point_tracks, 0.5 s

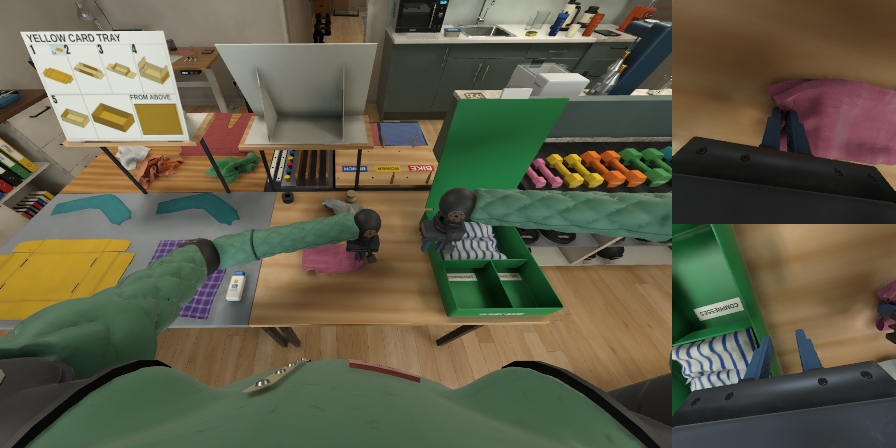R 310 79 735, 0 61 79, -100 0 0, 33. L 88 124 851, -3 61 79, -100 -2 -2, 10. Base. Head 0 52. Camera 763, 0 -61 -79
0: (443.6, 224.9, 0.640)
1: (437.7, 247.1, 0.735)
2: (421.5, 247.1, 0.735)
10: (362.2, 238.0, 0.756)
11: (354.2, 255.5, 0.851)
12: (362.1, 255.7, 0.851)
base: (0.000, 0.000, 0.000)
head: (0.002, 0.906)

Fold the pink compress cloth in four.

0: (443.5, 224.9, 0.640)
1: (437.6, 247.0, 0.735)
2: (421.5, 247.0, 0.735)
10: (360.7, 238.6, 0.759)
11: (353.7, 256.0, 0.853)
12: (360.2, 256.1, 0.854)
head: (0.000, 0.905)
